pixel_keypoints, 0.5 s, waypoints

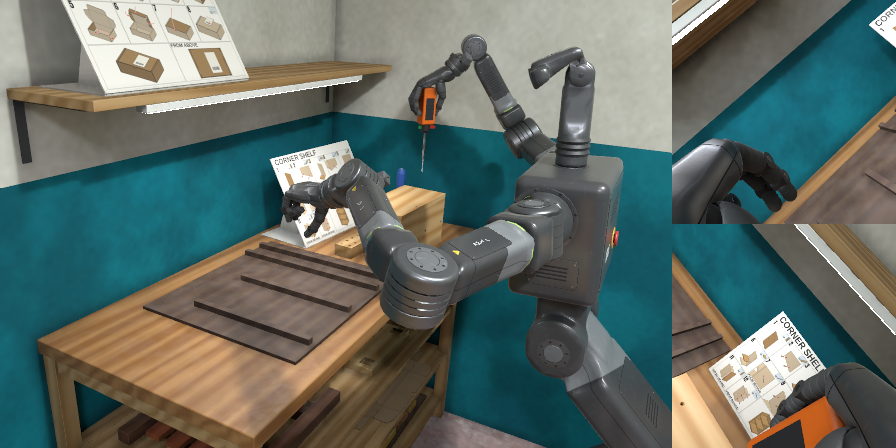R 266 -331 1705, -10 93 36, -98 -15 13, 34, tips -3 21 122, 22 66 125, 7 74 126, -13 68 122, -28 68 109. L -76 0 1234, -33 74 58, 63 63 -45, 38, tips 15 -20 124, 24 -73 125, 6 -73 125, -10 -40 66, -21 -39 60. Base. Camera 689, 3 -94 -34

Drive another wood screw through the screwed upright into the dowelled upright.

R610299520610361520597358519t506525495i498488496m499490497r501496499l500500500 L482432500473512499456484501t500500500i500500500r500500501l501500500 B500500500
